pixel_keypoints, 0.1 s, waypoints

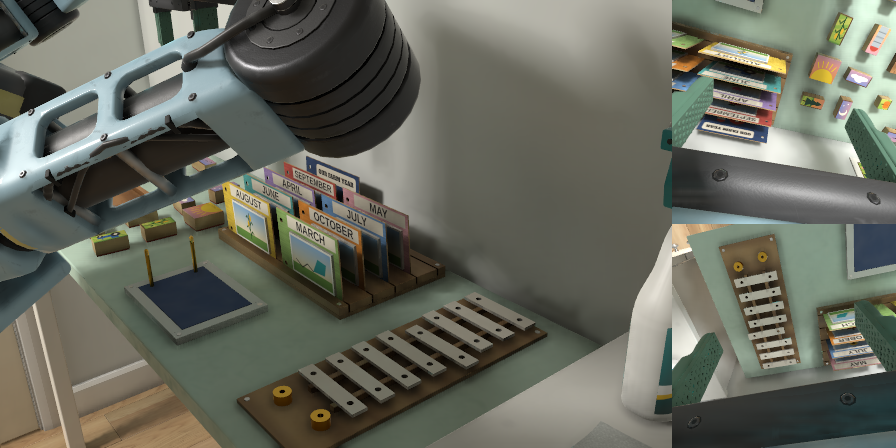R -91 -142 706, 5 92 39, -60 -29 74, 110. L -221 -245 1071, 5 92 39, -60 -29 74, 110. Base. Camera 1278, -5 -92 -39

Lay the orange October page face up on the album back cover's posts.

R392112496440297497373269497 L339133498331245498370260498 B511509481
